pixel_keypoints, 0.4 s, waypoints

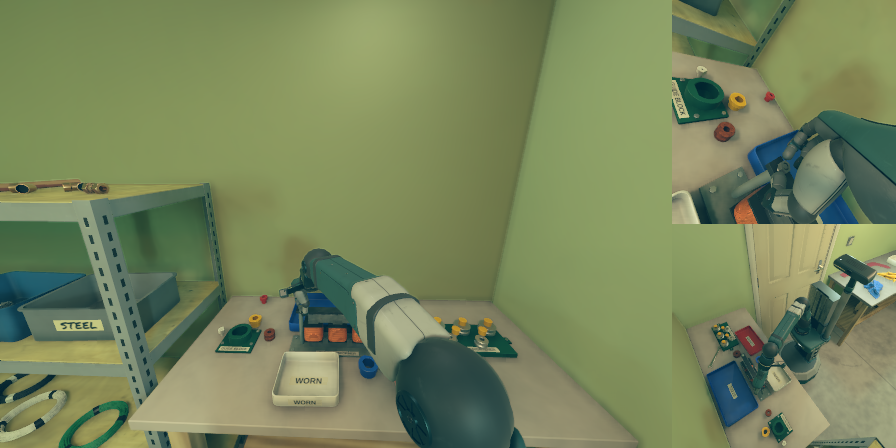R -107 262 687, -2 95 30, -42 -28 86, 10, tips 18 29 106, 18 65 108, 6 43 74. Camera 1424, 0 -96 -26

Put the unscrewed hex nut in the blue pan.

R463574500466629506463622494t500505500i501492500m500500501
